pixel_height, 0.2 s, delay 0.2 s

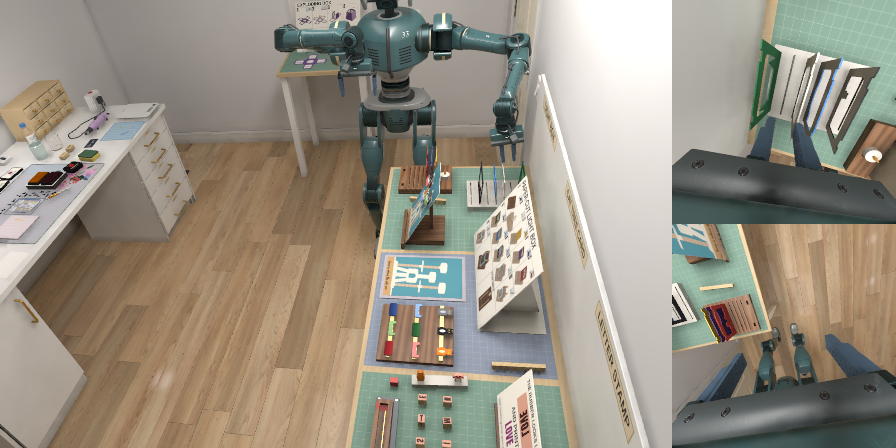R -31 877 1765, 0 100 0, -98 0 17, 110. L 490 1117 1581, 15 99 -1, -98 15 17, 26. Base. Camera 1283, -9 65 76, 99 13 0

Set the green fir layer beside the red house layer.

R358091407 L522162153499500497500 B500500500
